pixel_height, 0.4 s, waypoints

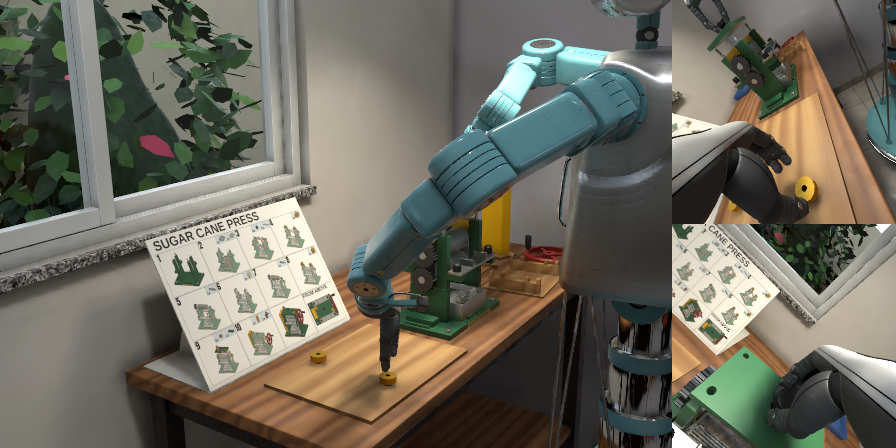R 235 383 1607, 0 100 0, -81 0 59, 14, tips 15 32 124, 21 62 125, 4 61 124. L 79 585 1255, 0 100 0, -18 0 -98, 44, tips 15 -17 125, 22 -76 126, 4 -76 125. Base. Camera 647, -1 26 97, 100 2 0

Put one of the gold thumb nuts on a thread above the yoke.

R447200261497503501486t502522493i499485495m500496498 L387355062500501500501t500500500i500500500m500500500 B500500500
